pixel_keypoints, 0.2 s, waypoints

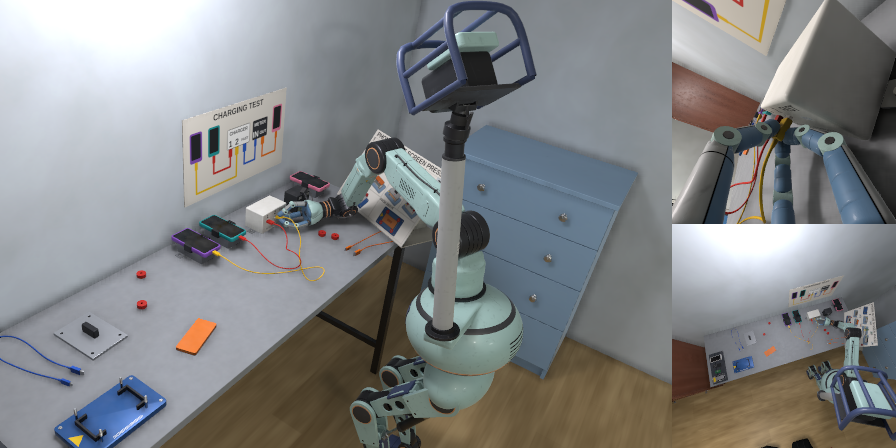R -191 -21 1991, -91 19 -38, -4 85 53, 3, tips 0 -14 146, 1 5 142, -9 3 145. Base. Camera 1072, 11 -85 -51

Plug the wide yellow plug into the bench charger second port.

R476480499445487501445492498t500499500i501500500m499500500 B500500500
